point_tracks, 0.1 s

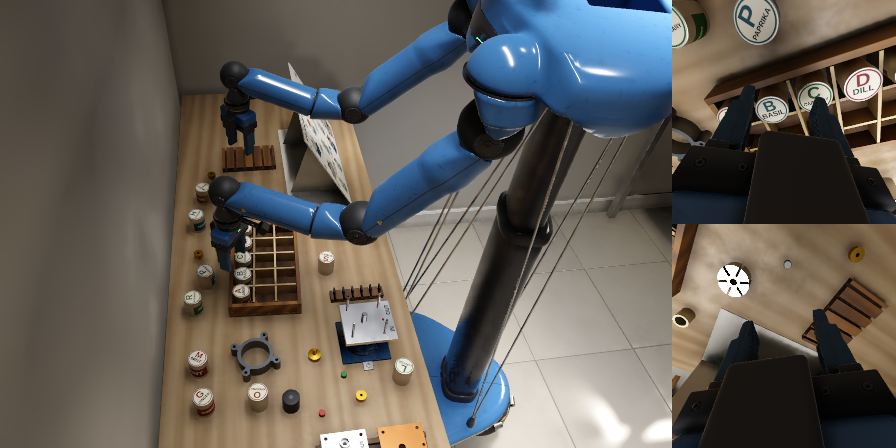R -273 -227 1594, -5 70 71, -77 -48 42, 59. L -263 84 1418, -5 70 71, 41 -63 66, 59. Base. Camera 2017, 5 -71 -71
0: (236.7, 108.5, 1.509)
1: (249.7, 149.8, 1.577)
2: (230.5, 138.3, 1.611)
10: (227.9, 223.0, 1.333)
11: (240.0, 245.7, 1.444)
12: (223.5, 266.6, 1.392)
base: (0.000, 0.000, 0.000)

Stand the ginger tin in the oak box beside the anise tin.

0: (236.8, 108.5, 1.509)
1: (249.8, 149.8, 1.577)
2: (230.6, 138.3, 1.611)
10: (223.8, 238.4, 1.298)
11: (235.3, 260.1, 1.410)
12: (220.7, 282.9, 1.356)
